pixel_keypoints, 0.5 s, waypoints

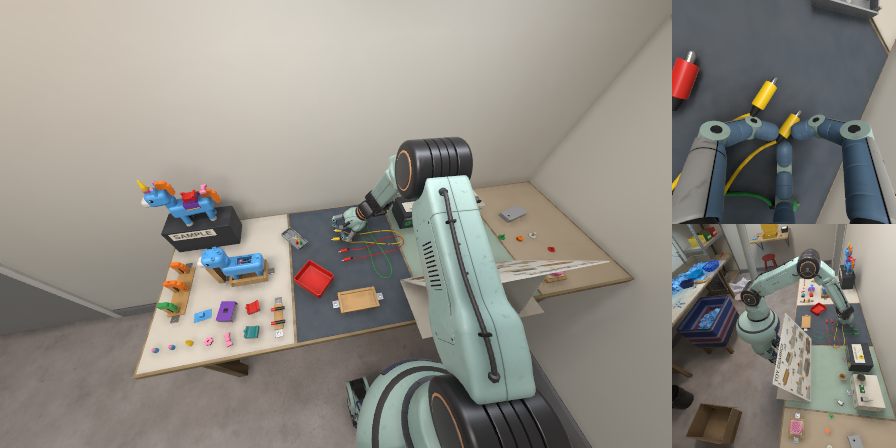R 20 27 930, -49 43 76, -17 -90 40, 16, tips 0 -15 132, 15 8 132, -13 8 133. Base. Camera 749, 0 -62 -78

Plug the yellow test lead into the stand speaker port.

R519491506504513509503506502t500506498i496498498m508495497 B500500500
